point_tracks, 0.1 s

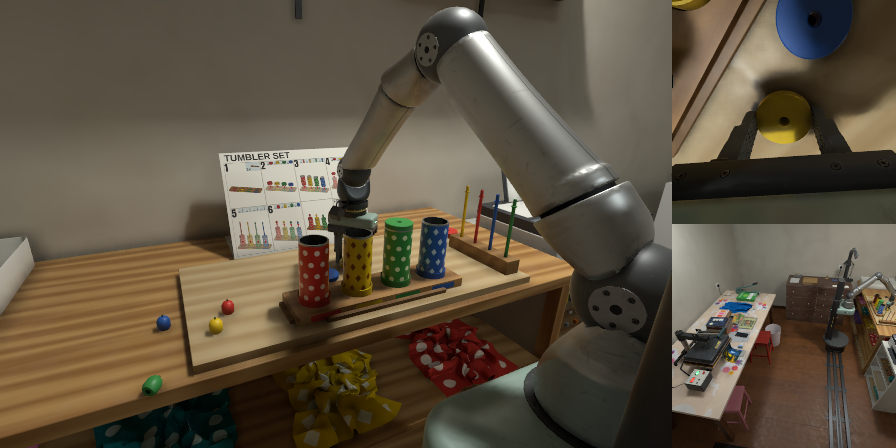R 39 88 914, -1 95 33, -92 -13 36, 57. Base. Camera 419, 1 -95 -33
0: (352.0, 212.3, 0.875)
1: (365.5, 261.5, 0.900)
2: (336.3, 256.2, 0.928)
base: (0.000, 0.000, 0.000)

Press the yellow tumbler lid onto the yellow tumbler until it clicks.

0: (351.9, 212.2, 0.875)
1: (357.8, 260.0, 0.907)
2: (343.7, 257.4, 0.921)
